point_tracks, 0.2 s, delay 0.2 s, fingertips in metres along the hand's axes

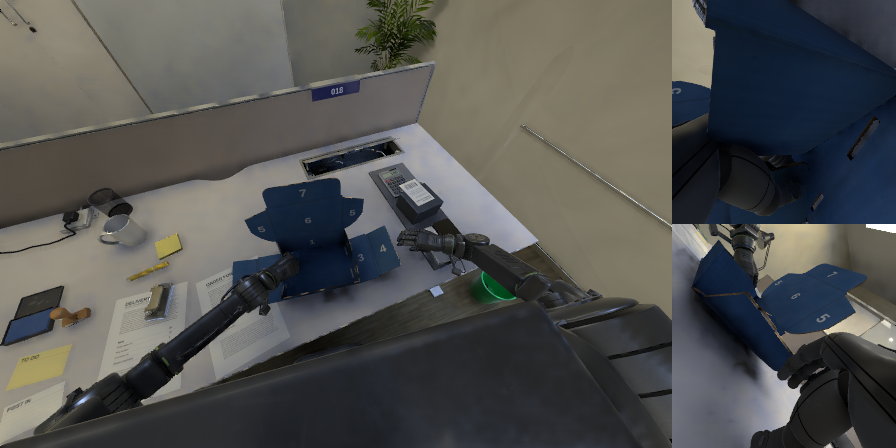R 240 75 768, -52 18 84, -82 -39 -43, 50, tips 13 8 105, 18 70 105, 4 71 105, -11 71 102, -23 73 91. L -160 133 744, -25 -12 96, -93 30 -20, 0, tips 11 -31 104, 18 -43 106, 4 -43 104, -10 -41 102, -23 -41 91. Base. Camera 1458, 0 -55 -83
0: (436.4, 241.1, 0.668)
1: (411.9, 248.5, 0.783)
2: (397.9, 241.4, 0.753)
3 thumb: (0.013, 0.008, 0.105)
4 index: (0.018, 0.070, 0.105)
5 middle: (0.004, 0.071, 0.105)
6 ring: (-0.011, 0.071, 0.102)
7 little: (-0.023, 0.073, 0.091)
10: (288.5, 275.8, 0.628)
11: (283.8, 264.2, 0.742)
12: (289.7, 262.1, 0.746)
13 thumb: (0.011, -0.031, 0.104)
14 index: (0.018, -0.043, 0.106)
15 middle: (0.004, -0.043, 0.104)
16 ring: (-0.010, -0.041, 0.102)
17 little: (-0.023, -0.041, 0.091)
base: (0.000, 0.000, 0.000)

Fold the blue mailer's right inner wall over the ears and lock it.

0: (434.4, 241.9, 0.666)
1: (409.9, 249.2, 0.781)
2: (395.8, 242.1, 0.751)
4 index: (0.018, 0.071, 0.105)
5 middle: (0.004, 0.072, 0.105)
10: (288.0, 277.5, 0.636)
11: (283.3, 264.6, 0.748)
12: (289.1, 262.6, 0.752)
13 thumb: (0.014, -0.045, 0.099)
14 index: (0.017, -0.033, 0.102)
15 middle: (0.004, -0.041, 0.103)
16 ring: (-0.010, -0.039, 0.102)
